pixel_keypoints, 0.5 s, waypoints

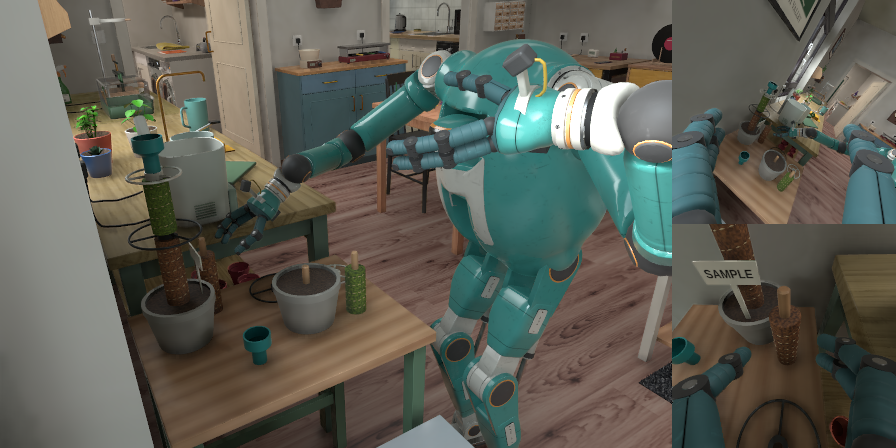R -244 42 1172, -63 75 -20, -59 -31 75, 71, tips 0 -45 146, 12 43 147, -12 43 147. L 112 -129 596, -78 -15 60, 51 -72 48, 126, tips 0 75 145, 12 -74 147, -12 -74 147. Base. Camera 665, -4 -91 -41

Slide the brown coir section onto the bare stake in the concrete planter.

R421480496394547499380529493t500506500i500495500m500495500 B500500500
